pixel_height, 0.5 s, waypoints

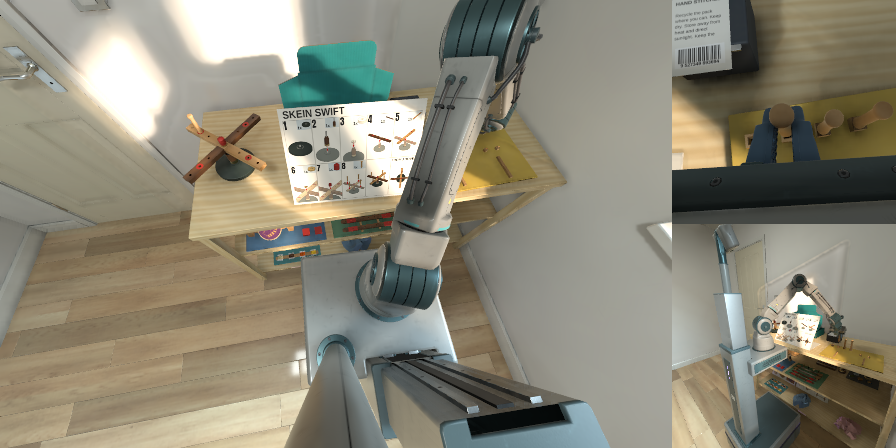R 403 579 653, -7 75 66, 99 -1 11, 12. Base. Head -7 65. Camera 687, 0 91 42, 100 0 0

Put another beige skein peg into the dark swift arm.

R456084250500491500489 B500500500
